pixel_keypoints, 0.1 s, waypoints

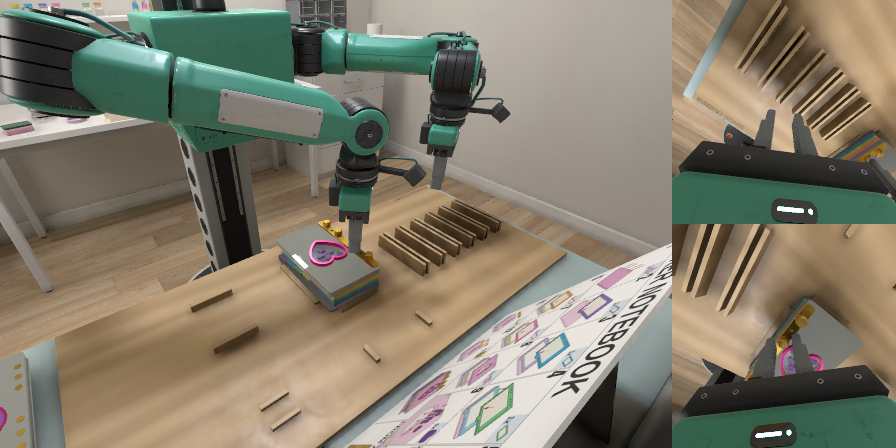R 35 30 638, 0 84 55, -13 54 -83, 22. L 210 -91 736, 1 84 54, -38 50 -78, 24. Base. Camera 449, 0 -84 -55

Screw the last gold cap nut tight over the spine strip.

R520433500518519486517528515 L610347499598440500601427500 B500500500
